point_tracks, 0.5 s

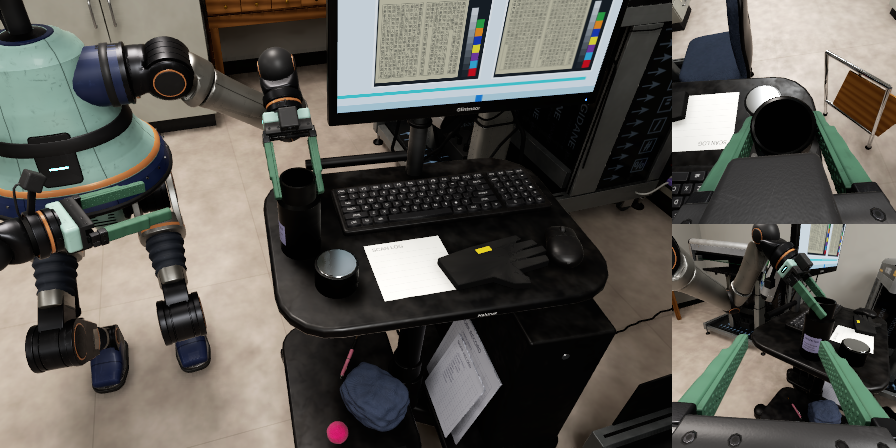R -294 -36 817, 74 -31 59, 66 49 -57, 80. L -63 -59 886, 19 97 -17, -97 15 -18, 61. Camera 1409, 1 -76 -65
0: (68.6, 224.0, 0.746)
1: (134.5, 185.9, 0.845)
2: (163.4, 215.8, 0.788)
10: (285.9, 122.6, 0.906)
11: (274.4, 191.7, 0.879)
12: (321.0, 185.0, 0.893)

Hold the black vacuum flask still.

0: (68.5, 224.0, 0.746)
1: (134.5, 185.9, 0.845)
2: (163.3, 215.8, 0.788)
10: (285.1, 113.6, 0.895)
11: (276.2, 183.0, 0.868)
12: (317.6, 177.1, 0.881)
